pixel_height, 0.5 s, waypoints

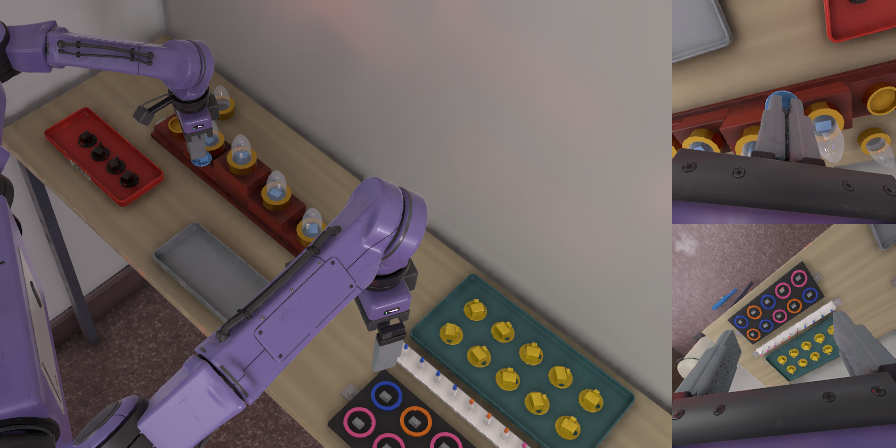R 80 908 533, 0 100 0, -34 0 94, 94. L -204 1197 1068, 0 100 0, -36 0 93, 7. Base. Camera 1323, 4 80 60, 100 -5 0

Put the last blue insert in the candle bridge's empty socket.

R367323415500500500500 L175107112500458500497 B500500500
